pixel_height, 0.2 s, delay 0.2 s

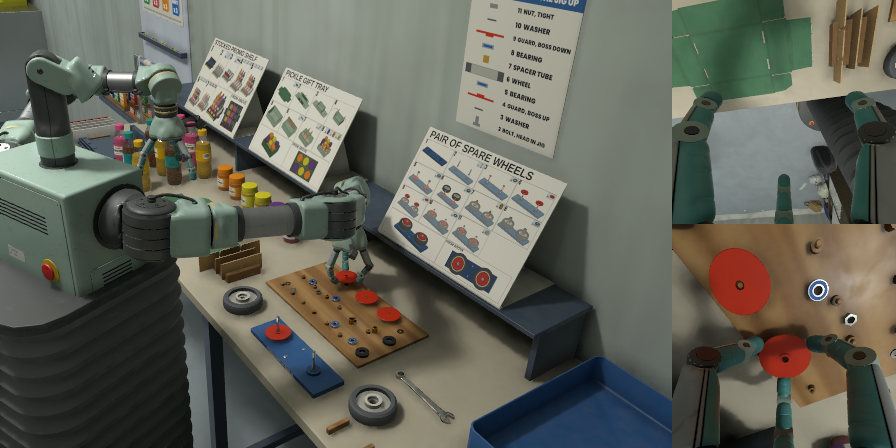R 66 894 1436, 0 100 0, -91 0 42, 56, tips 0 -35 146, 32 19 147, -31 18 146. L -421 674 1599, 0 100 0, 84 0 -54, 142, tips 0 82 147, 71 -41 147, -71 -41 147. Base. Camera 923, 2 46 89, 100 -4 0

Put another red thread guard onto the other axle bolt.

R344267078500500500485t500504499i494496498m506497498 L170167250 B500500500
